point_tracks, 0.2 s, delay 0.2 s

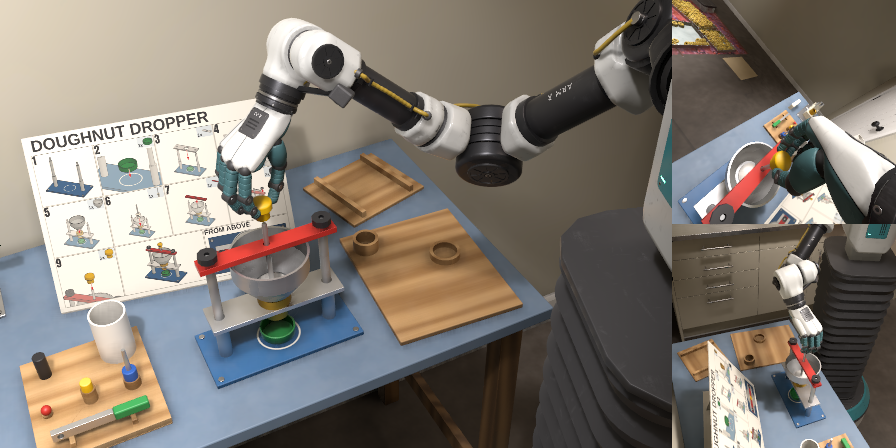R -104 -30 1189, 5 78 63, -71 47 -53, 23, tips 14 27 124, 21 65 125, 4 66 125, -13 61 122, -28 63 109. Base. Camera 1000, -5 -77 -63
0: (251.8, 129.9, 1.114)
1: (272.7, 194.6, 1.201)
2: (249.7, 208.6, 1.178)
3: (0.014, 0.027, 0.124)
4: (0.021, 0.065, 0.125)
5: (0.004, 0.066, 0.125)
6: (-0.013, 0.061, 0.122)
7: (-0.028, 0.063, 0.109)
base: (0.000, 0.000, 0.000)

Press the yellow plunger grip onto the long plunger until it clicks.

0: (252.9, 134.1, 1.118)
1: (269.6, 200.7, 1.201)
2: (254.7, 209.8, 1.186)
3: (0.015, 0.045, 0.119)
4: (0.020, 0.055, 0.122)
5: (0.004, 0.059, 0.122)
